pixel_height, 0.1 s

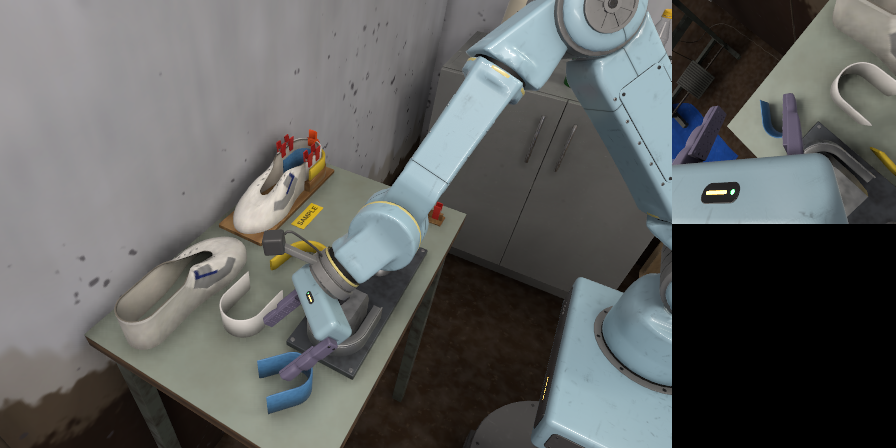R -56 506 366, -73 63 -27, -34 1 94, 72. Camera 638, 3 67 74, 100 -5 0

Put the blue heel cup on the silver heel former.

R273335092
